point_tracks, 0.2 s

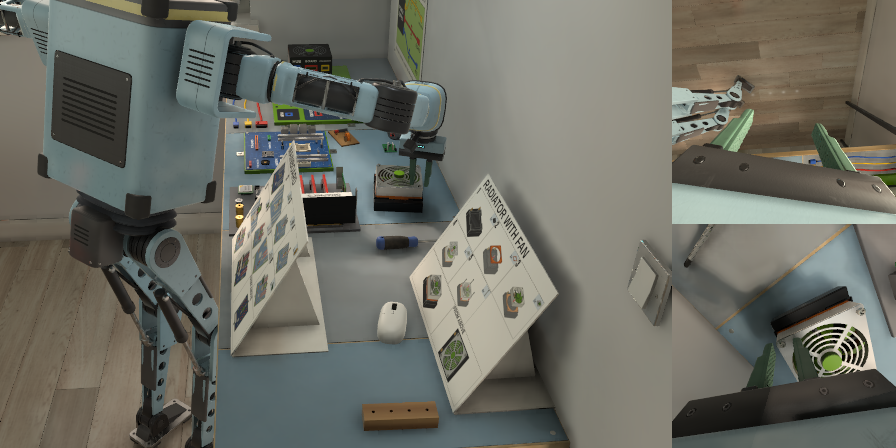R 215 -113 1976, -2 85 52, -96 -16 22, 26. L -640 -460 2157, -3 84 54, 20 -52 83, 82. Base. Camera 1021, 2 -85 -53
0: (422.3, 136.7, 1.913)
1: (427.4, 180.5, 1.971)
2: (409.8, 178.0, 1.981)
10: (101.5, 17.1, 2.093)
11: (115.1, 53.2, 2.200)
12: (98.9, 65.6, 2.115)
base: (0.000, 0.000, 0.000)

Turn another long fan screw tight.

0: (417.2, 131.2, 1.919)
1: (422.3, 173.1, 1.985)
2: (405.2, 174.4, 1.978)
10: (101.5, 17.1, 2.093)
11: (115.1, 53.2, 2.200)
12: (98.9, 65.7, 2.115)
